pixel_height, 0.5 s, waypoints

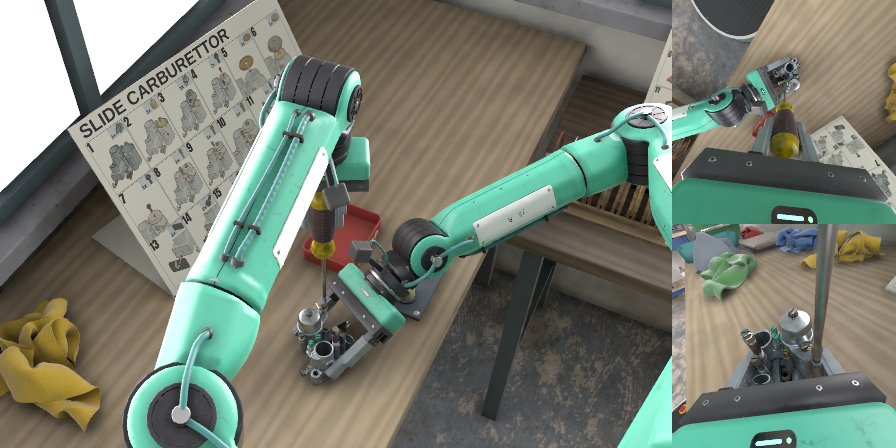R -33 1033 648, -72 47 -51, -58 1 82, 75. L -23 799 696, -1 100 4, -100 0 -2, 31. Base. Camera 1053, -1 76 65, 100 1 0

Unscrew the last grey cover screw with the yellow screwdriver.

R317348020500500500490 L320216254500409500469 B500500500
